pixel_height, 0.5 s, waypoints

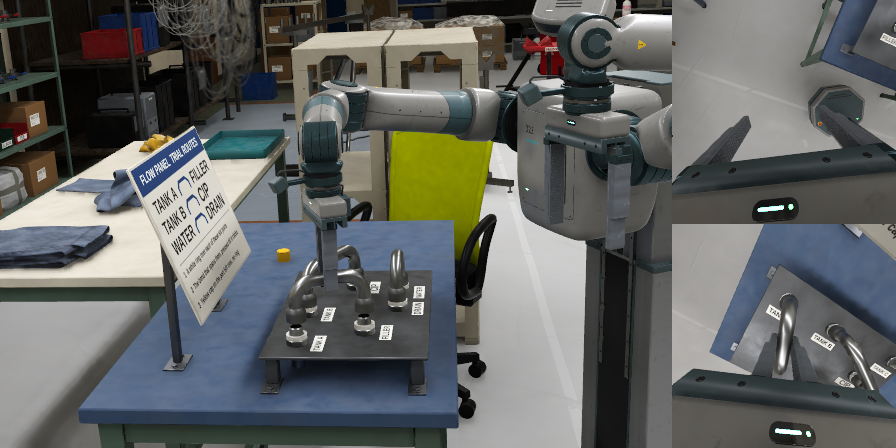R -42 556 1541, 0 100 0, -28 0 96, 24. L 330 375 1219, 0 100 0, -36 0 93, 128. Base. Camera 725, -1 28 96, 100 5 0

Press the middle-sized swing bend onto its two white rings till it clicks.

R328299135500500500476 L582226349500500500500 B500500500
